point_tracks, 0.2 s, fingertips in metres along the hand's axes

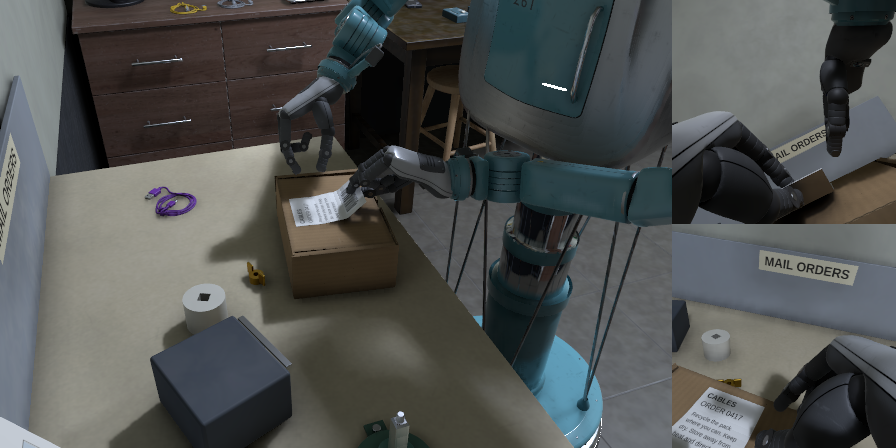R -43 -93 936, 10 99 4, -98 10 -16, 12, tips 15 28 125, 15 66 126, 6 43 74. L 32 -49 910, -80 43 41, 59 50 63, 0, tips 16 -44 123, 16 -55 124, 6 -45 63. Base. Camera 577, 1 -82 -57
0: (299.6, 86.2, 0.932)
1: (317.3, 162.4, 0.939)
2: (297.1, 164.1, 0.934)
3 thumb: (0.015, 0.028, 0.125)
4 index: (0.015, 0.066, 0.126)
5 middle: (0.006, 0.043, 0.074)
10: (424.4, 152.4, 0.861)
11: (359.8, 193.9, 0.916)
12: (352.3, 186.9, 0.904)
13 thumb: (0.016, -0.044, 0.123)
14 index: (0.016, -0.055, 0.124)
15 middle: (0.006, -0.045, 0.063)
base: (0.000, 0.000, 0.000)

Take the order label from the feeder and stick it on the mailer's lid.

0: (301.0, 99.9, 0.912)
1: (319.7, 177.5, 0.920)
2: (298.9, 179.6, 0.915)
3 thumb: (0.015, 0.027, 0.125)
5 middle: (0.006, 0.043, 0.075)
10: (424.3, 152.4, 0.861)
11: (359.8, 193.9, 0.916)
12: (352.3, 186.9, 0.904)
13 thumb: (0.016, -0.052, 0.121)
14 index: (0.018, -0.047, 0.121)
